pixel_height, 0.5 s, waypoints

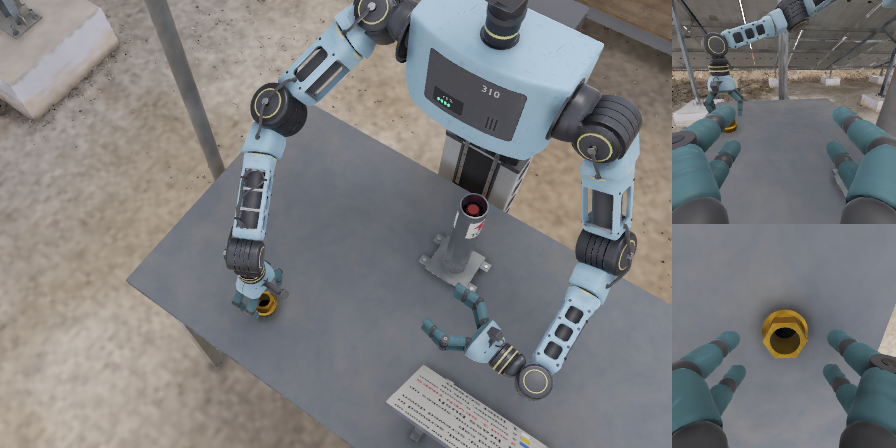R -217 1401 532, 0 100 0, -54 0 -84, 76, tips 18 -46 131, 19 46 131, -19 46 131, -19 -46 131. L 184 1265 443, -73 0 69, 69 0 73, 85, tips 18 50 131, 19 -51 131, -19 -51 131, -19 50 131. Base. Camera 1477, -3 89 45, 100 3 0

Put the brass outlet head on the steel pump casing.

R260295069500499501487t500510500i500491500m500491500r500509500 L443308212t500500500i500500500m500499501r500500500 B500500500
